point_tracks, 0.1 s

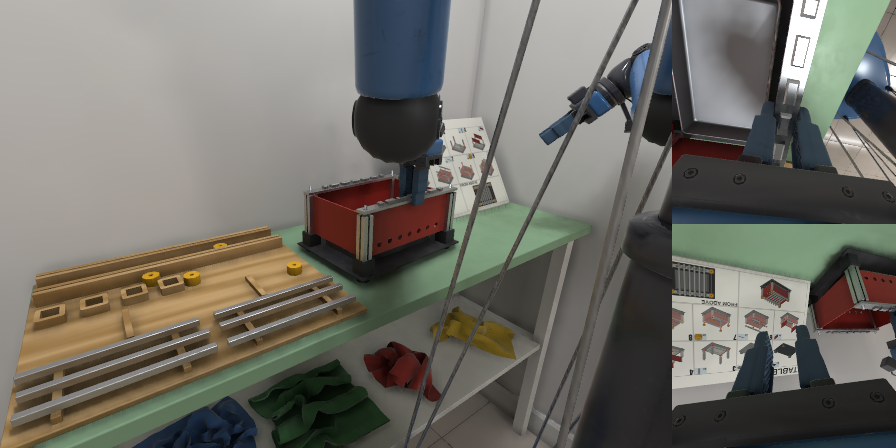R 501 -207 866, -65 55 52, -41 32 -85, 26. L 157 -55 758, 0 94 35, 61 28 -74, 22. Base. Camera 362, 0 -94 -35
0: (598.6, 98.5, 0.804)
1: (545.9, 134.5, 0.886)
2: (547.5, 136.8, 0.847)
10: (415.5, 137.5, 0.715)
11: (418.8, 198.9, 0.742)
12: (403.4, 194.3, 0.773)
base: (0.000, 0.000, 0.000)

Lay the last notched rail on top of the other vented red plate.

0: (598.7, 98.5, 0.804)
1: (546.0, 134.5, 0.886)
2: (547.5, 136.8, 0.846)
10: (415.0, 139.7, 0.716)
11: (414.2, 199.7, 0.751)
12: (406.8, 197.5, 0.766)
